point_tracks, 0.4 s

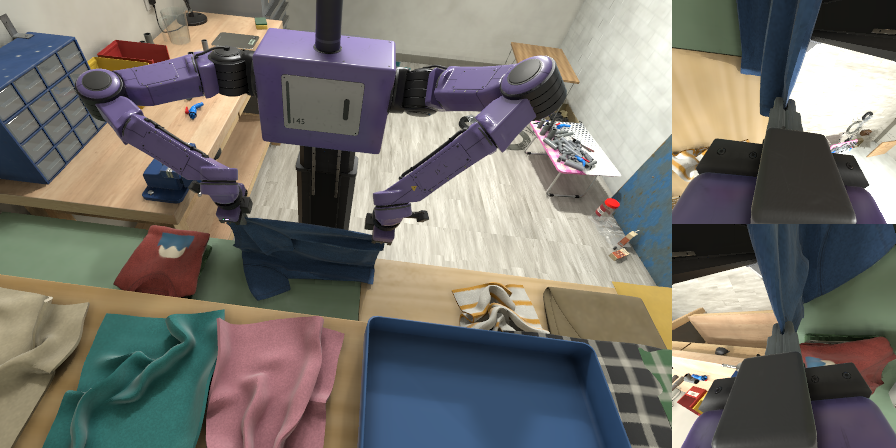R -260 -14 953, -2 38 92, -12 92 -38, 4. L 115 35 944, -3 38 93, 12 -92 38, 4. Base. Camera 1686, 6 -65 -76
0: (228.9, 198.1, 0.842)
1: (241.3, 213.8, 0.958)
2: (239.3, 221.8, 0.948)
10: (384.5, 218.7, 0.832)
11: (377.6, 231.7, 0.948)
12: (376.9, 240.1, 0.939)
base: (0.000, 0.000, 0.000)

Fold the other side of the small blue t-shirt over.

0: (228.5, 198.1, 0.843)
1: (240.9, 213.9, 0.958)
2: (238.9, 221.7, 0.949)
10: (385.1, 218.7, 0.832)
11: (378.2, 231.8, 0.948)
12: (377.5, 239.8, 0.939)
